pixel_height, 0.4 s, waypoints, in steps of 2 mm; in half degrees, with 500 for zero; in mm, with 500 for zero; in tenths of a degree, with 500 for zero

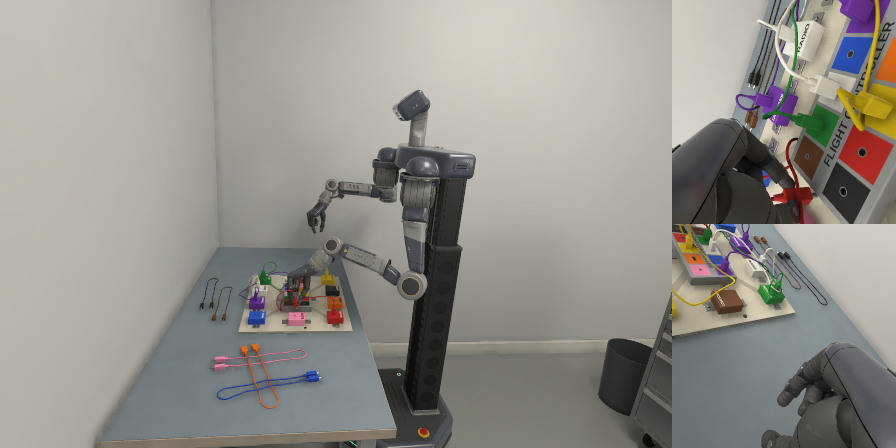R -62 521 1715, 9 99 -10, -75 0 -67, 13, tips 15 27 124, 15 67 125, 6 44 74, -10 40 66, -21 39 60. L -112 621 1174, -10 91 -40, 97 0 -25, 3, tips 15 -33 125, 16 -57 126, 7 -45 65, -10 -43 57, -22 -42 52. Base. Camera 1485, 1 27 96, 100 -5 0

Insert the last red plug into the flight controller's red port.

R317229482500500500499t500500500i500500500m500499499r500500500l500500500 L295298432502500499497t502493498i502508497m500500500r499500499l501501500 B500500500
